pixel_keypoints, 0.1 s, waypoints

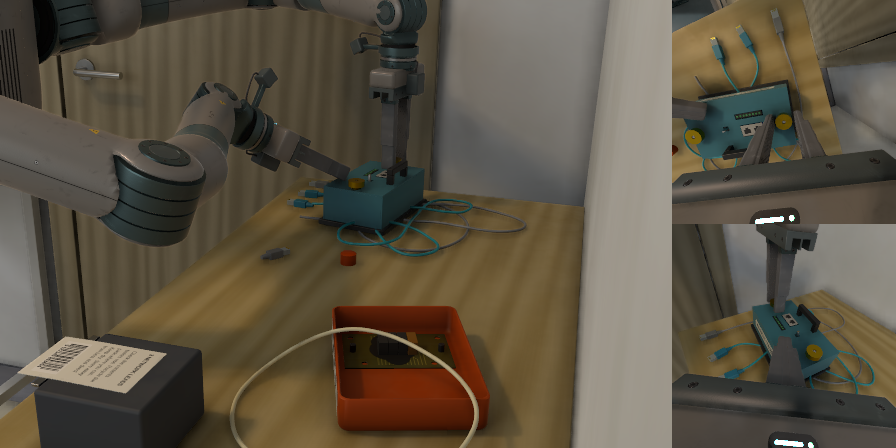R 7 -89 1371, 74 31 60, 52 30 -80, 0. L 104 -116 1461, -2 94 34, 49 -29 83, 35. Base. Camera 466, 2 -94 -34

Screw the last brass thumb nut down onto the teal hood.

R449387502500425503507431500 L560302500553395501562407498 B500500500
